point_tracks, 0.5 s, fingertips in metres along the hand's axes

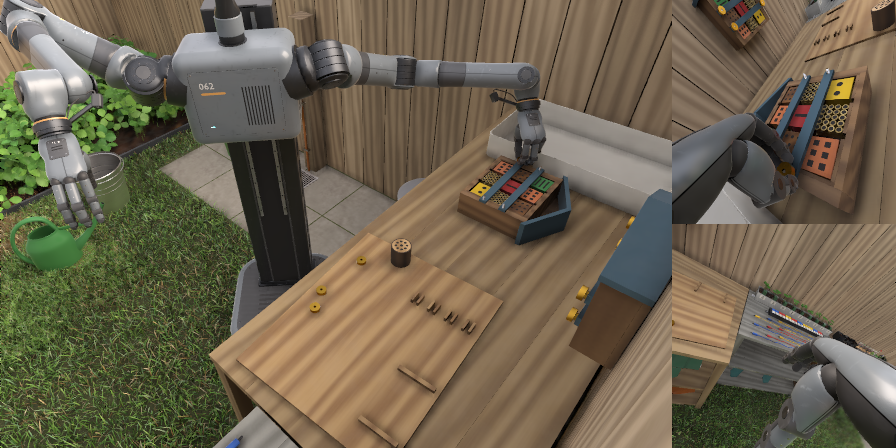R -486 -47 954, 6 73 68, 37 62 -70, 96, tips 17 -13 122, 29 106 123, 6 107 125, -18 107 121. L 544 -194 1408, 4 73 68, -14 -67 73, 15, tips 17 -30 123, 25 -61 124, 6 -63 124, -13 -41 58. Base. Camera 946, -5 -73 -68
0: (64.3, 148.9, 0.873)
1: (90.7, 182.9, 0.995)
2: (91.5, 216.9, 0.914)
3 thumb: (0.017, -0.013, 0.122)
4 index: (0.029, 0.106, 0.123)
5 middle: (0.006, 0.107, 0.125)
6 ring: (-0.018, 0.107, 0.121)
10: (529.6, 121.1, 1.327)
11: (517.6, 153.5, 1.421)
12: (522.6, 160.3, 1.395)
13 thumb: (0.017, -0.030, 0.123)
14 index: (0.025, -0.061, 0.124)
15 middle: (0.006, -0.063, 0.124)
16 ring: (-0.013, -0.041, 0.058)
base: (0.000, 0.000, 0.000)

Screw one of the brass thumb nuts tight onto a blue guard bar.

0: (64.3, 149.3, 0.872)
1: (90.6, 183.2, 0.994)
2: (91.4, 217.3, 0.914)
10: (530.4, 120.9, 1.326)
11: (521.5, 154.8, 1.414)
12: (519.8, 158.4, 1.402)
13 thumb: (0.019, -0.053, 0.114)
14 index: (0.024, -0.051, 0.121)
15 middle: (0.006, -0.049, 0.119)
